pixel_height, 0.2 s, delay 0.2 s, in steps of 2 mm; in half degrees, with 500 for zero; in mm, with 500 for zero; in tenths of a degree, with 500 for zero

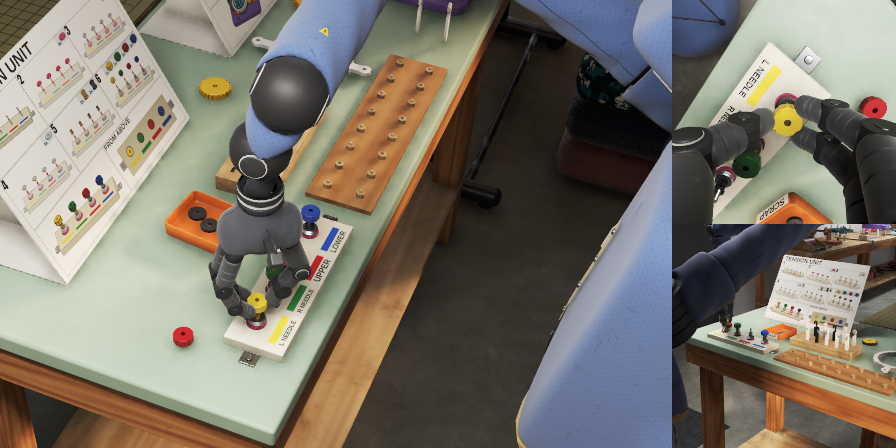R -40 1140 1041, 0 100 -1, -97 0 -25, 15, tips 0 -19 176, 15 18 178, -15 18 177. Base. Camera 2071, 4 69 72, 100 -6 0

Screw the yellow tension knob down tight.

R257295466500495500504t500497500i500502500m500502500 B500500500
